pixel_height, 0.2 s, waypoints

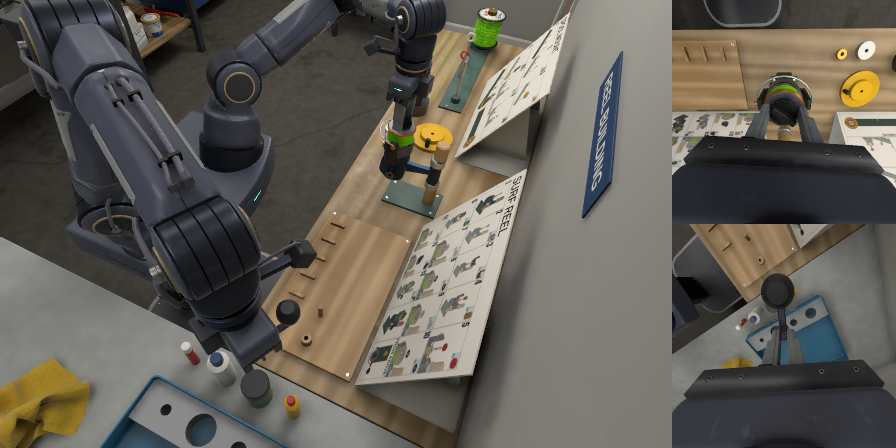R -102 517 202, 0 100 0, 63 0 -78, 9. L 156 579 741, 0 100 0, 51 0 86, 40. Base. Camera 802, 1 79 61, 100 -2 0

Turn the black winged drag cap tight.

R247347285500500500491 L402118223500466500510 B500499500
